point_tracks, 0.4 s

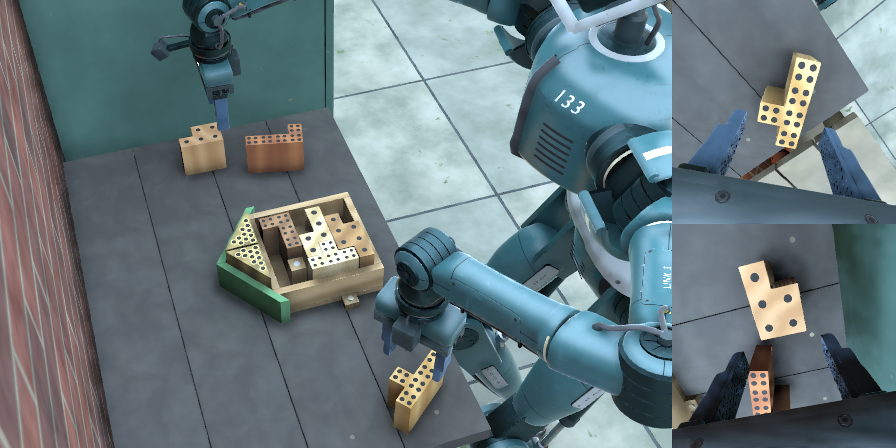R -209 -202 1601, 0 69 73, -29 -70 66, 67. L 107 184 1238, -1 68 73, 83 41 -37, 67. Base. Camera 1147, 0 -68 -73
0: (210.6, 53.0, 1.514)
1: (222.4, 124.0, 1.572)
2: (212.2, 94.1, 1.629)
10: (420.1, 303.3, 1.150)
11: (441.2, 372.1, 1.222)
12: (386.4, 342.3, 1.254)
base: (0.000, 0.000, 0.000)

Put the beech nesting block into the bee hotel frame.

0: (207.7, 62.6, 1.524)
1: (219.5, 132.7, 1.583)
2: (209.4, 102.7, 1.640)
10: (420.3, 303.3, 1.150)
11: (441.3, 372.0, 1.222)
12: (386.5, 342.3, 1.254)
